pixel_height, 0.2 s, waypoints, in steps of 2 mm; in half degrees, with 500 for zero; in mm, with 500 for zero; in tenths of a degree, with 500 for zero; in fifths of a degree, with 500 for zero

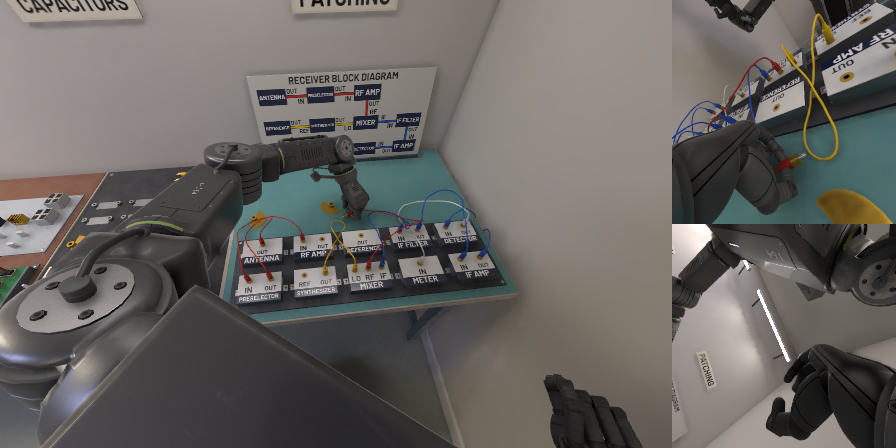R 272 356 34, 7 -8 99, -42 -91 -5, 12, tips 14 22 90, 14 57 91, 5 36 63, -8 34 55, -18 33 50. L 45 579 467, -4 100 6, -61 -7 79, 0, tips 14 -29 90, 16 -47 91, 6 -37 53, -8 -34 48, -18 -35 43. Base. Head 29 53. Camera 1442, 0 80 60, 100 0 0

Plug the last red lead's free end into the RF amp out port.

R553372543t500499500i500500500m500500500r500500499l500500499 L349206451501485496499t502486492i503514490m500500500r499499499l500499500
